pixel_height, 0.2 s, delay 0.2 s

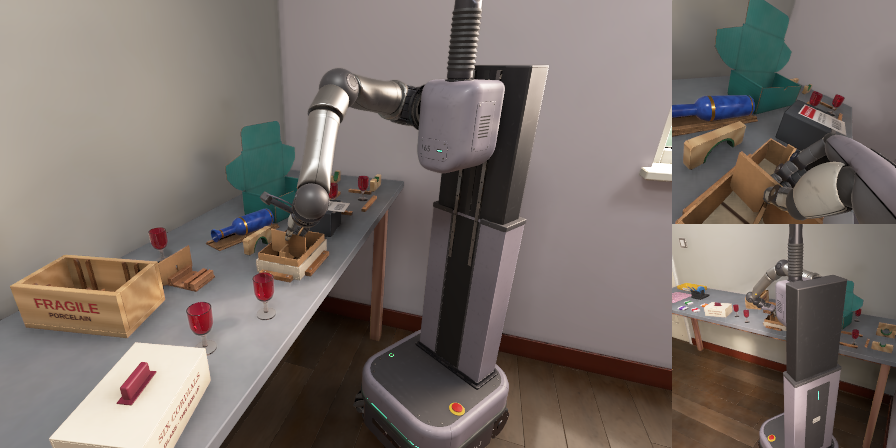R -115 385 840, -47 86 22, 27 -10 96, 0, tips 12 34 104, 17 46 106, 4 45 105, -11 40 102. Base. Camera 468, 0 39 92, 100 0 0

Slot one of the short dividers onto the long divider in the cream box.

R288235081499488497500t498518492i500488495m500499499r502495498 B500500500
